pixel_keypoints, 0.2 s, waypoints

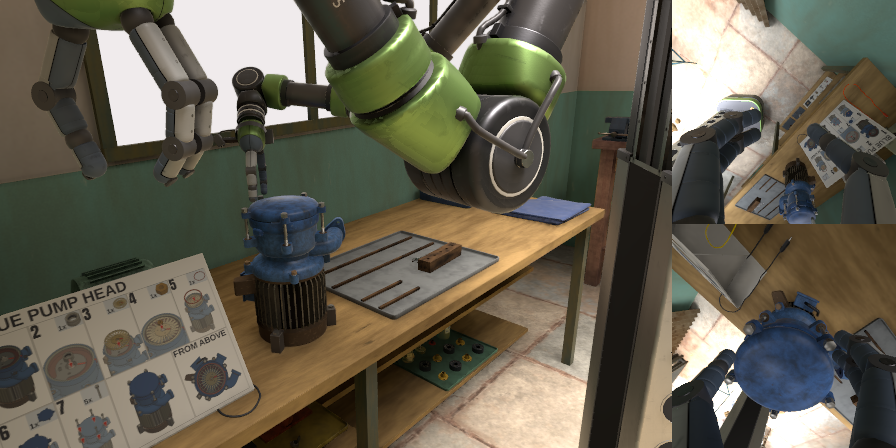R -176 -72 1054, 5 98 18, -6 -18 98, 109, tips 0 -64 146, 12 62 147, -12 62 147. L -145 -47 342, 4 95 32, -97 -4 25, 50, tips 0 34 145, 12 -33 147, -12 -33 146. Base. Camera 592, -4 -95 -31

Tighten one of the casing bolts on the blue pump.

R413363490416452504420442485t500511500i500489500m500488500 L263130500258399498337400501t500500500i500500500m500500500 B500500500
